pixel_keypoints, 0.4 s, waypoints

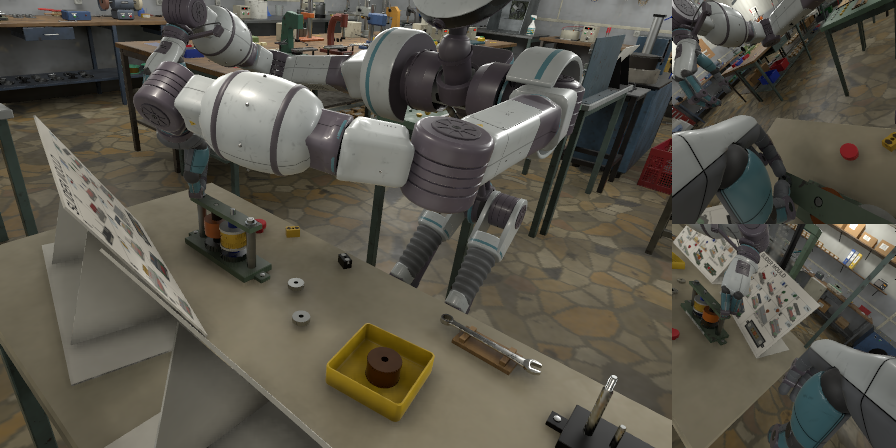R -416 -286 1144, -6 88 47, -37 41 -83, 44, tips 21 26 153, 30 90 155, 6 90 154. L -281 -62 933, -8 88 47, 17 48 -86, 0, tips 25 -45 132, 27 -72 136, 9 -56 78. Base. Camera 514, 7 -88 -47

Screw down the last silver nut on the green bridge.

R329255501343325503324334498t500500500i500500500 L359368505359455506368451502t501496499i501506497m500500500 B500500500
